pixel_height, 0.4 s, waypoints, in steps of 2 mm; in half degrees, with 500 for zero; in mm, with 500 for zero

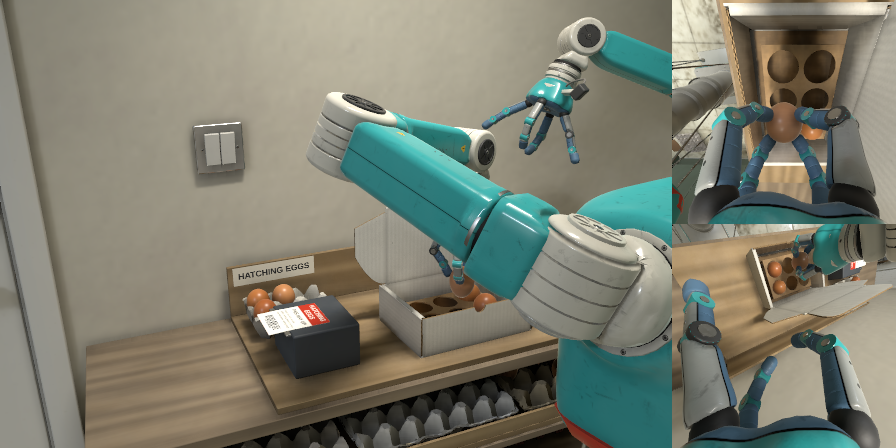R 350 217 1111, -46 87 -19, -73 -25 63, 126, tips 0 -90 114, 20 0 123, 0 92 112, -20 0 123. L 205 404 954, 0 100 0, -92 0 39, 33, tips 0 24 122, 24 0 122, 0 -22 121, -22 0 121. Camera 1387, -1 31 95, 100 3 0

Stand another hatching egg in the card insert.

R526145585t500500500i501500500m500500500r500500500 L462277486500500500485t500494498i488500495m500510495r510500496
